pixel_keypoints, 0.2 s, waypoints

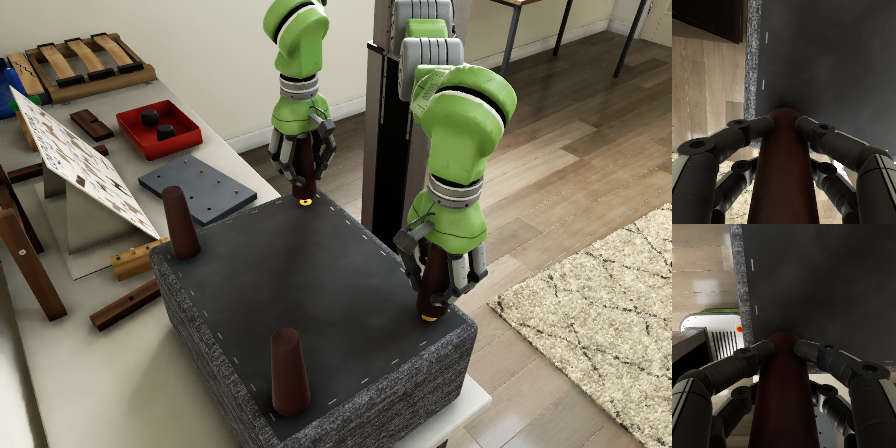R -57 -92 872, 0 77 64, -82 37 -44, 16, tips 19 -15 146, 18 16 146, -18 18 146, -18 -18 146. L 135 80 665, 0 77 64, -65 -49 58, 17, tips 19 16 146, 18 -16 146, -18 -17 146, -18 18 145. Base. Camera 744, 0 -77 -64

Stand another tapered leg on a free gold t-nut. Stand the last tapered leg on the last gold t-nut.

R464331506471421501462426508t498518492i502473487m502472487r502528487 L610486506592584498604596511t498482493i502526487m502528486r502473486 B500500500
